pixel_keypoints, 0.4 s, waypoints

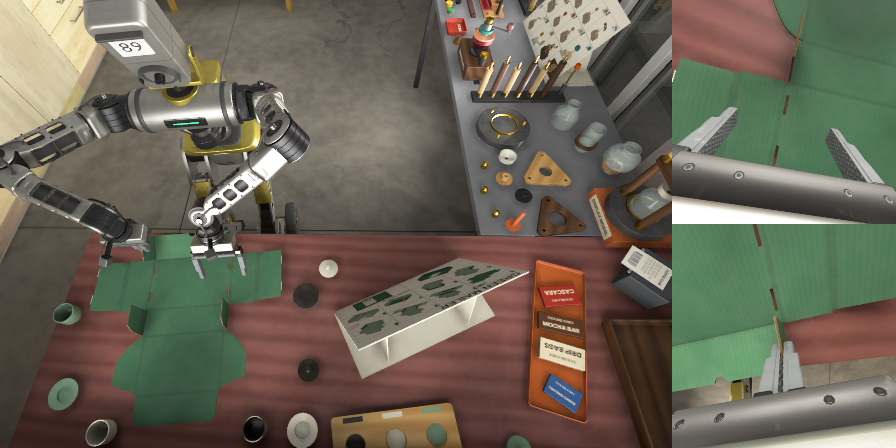R -572 71 1036, 2 40 92, -100 8 -2, 2. L -327 139 1004, 5 81 58, -100 7 -1, 110. Base. Camera 1014, -3 -46 -89

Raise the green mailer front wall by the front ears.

R287529496313531506309531506 L379509521368560519411555519 B500500500
